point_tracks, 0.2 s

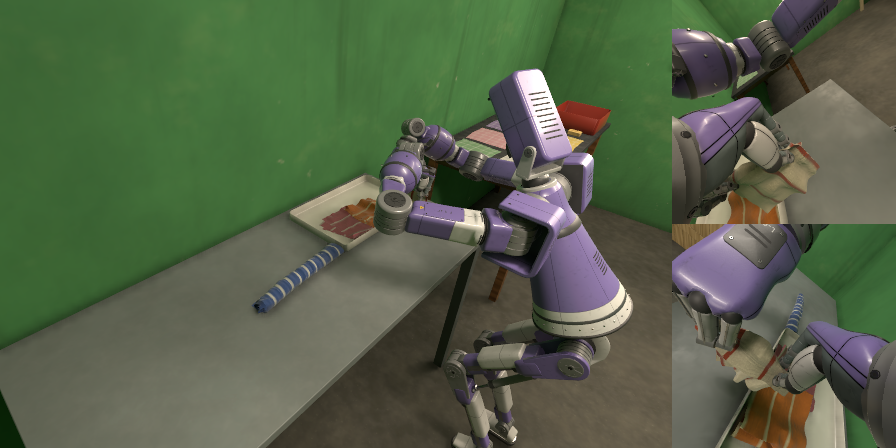R 217 -140 1477, -4 83 55, -64 40 -66, 2, tips 17 34 125, 20 53 126, 2 49 126, -13 47 122. L 308 -96 1417, -3 83 55, -64 40 -65, 0, tips 15 -33 124, 21 -47 125, 2 -47 125, -13 -47 122. Base. Camera 1702, 5 -83 -56
0: (397.5, 155.3, 1.411)
1: (395.0, 184.3, 1.485)
2: (391.8, 186.3, 1.470)
3: (0.017, 0.034, 0.125)
4: (0.020, 0.053, 0.126)
5: (0.002, 0.049, 0.126)
6: (-0.013, 0.047, 0.122)
10: (426.9, 165.3, 1.351)
11: (420.1, 197.1, 1.410)
12: (422.9, 195.1, 1.423)
13: (0.015, -0.033, 0.124)
14: (0.021, -0.047, 0.125)
15: (0.002, -0.047, 0.125)
16: (-0.013, -0.047, 0.122)
base: (0.000, 0.000, 0.000)

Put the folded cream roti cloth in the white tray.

0: (398.9, 155.0, 1.407)
1: (396.0, 184.1, 1.480)
2: (393.1, 185.9, 1.467)
3: (0.019, 0.068, 0.109)
4: (0.019, 0.031, 0.116)
5: (0.005, 0.038, 0.119)
6: (-0.013, 0.048, 0.122)
10: (428.5, 165.3, 1.347)
11: (421.5, 197.1, 1.407)
12: (424.3, 195.1, 1.420)
13: (0.019, -0.064, 0.110)
14: (0.018, -0.029, 0.115)
15: (0.005, -0.038, 0.120)
16: (-0.013, -0.048, 0.122)
base: (0.004, 0.000, 0.000)
